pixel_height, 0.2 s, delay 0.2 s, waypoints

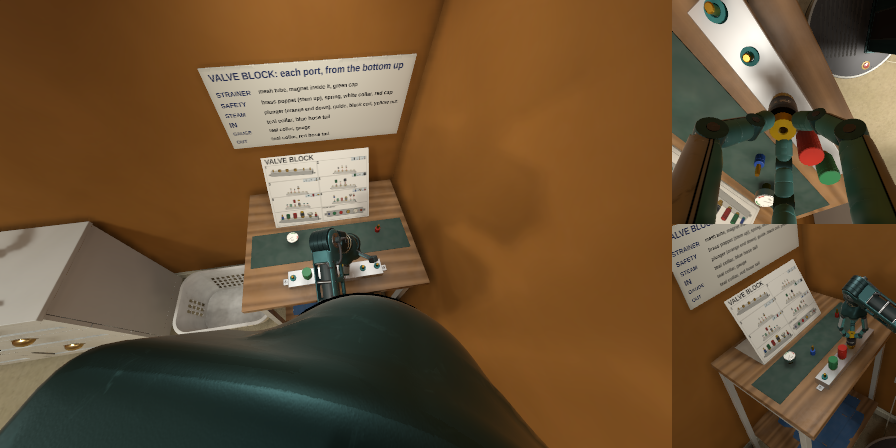R 28 737 312, 0 100 -1, -82 -1 -58, 21, tips 0 -19 151, 16 9 151, -16 9 152. Base. Head 20 57. Camera 844, 0 84 54, 100 0 0

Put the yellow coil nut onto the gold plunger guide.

R343262109500557499505t500498500i501501500m499501500 B500500500 E499500
